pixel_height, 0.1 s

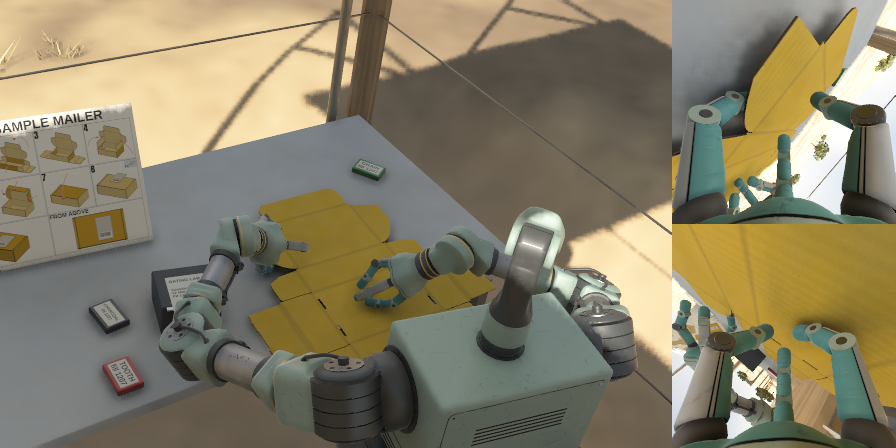R 214 1259 1372, -69 71 14, 17 35 -92, 26, tips 0 -22 147, 17 10 146, -18 10 146. L 39 1246 1484, 42 61 67, -46 -49 74, 66, tips 0 42 147, 36 -21 147, -35 -20 147. Base. Camera 1291, 8 62 78, 99 -12 0

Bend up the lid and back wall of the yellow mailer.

R362296020501501501503t500499500i503501501m498501501 L284247043500500500504t500499500i505497501m499499500 B500500500
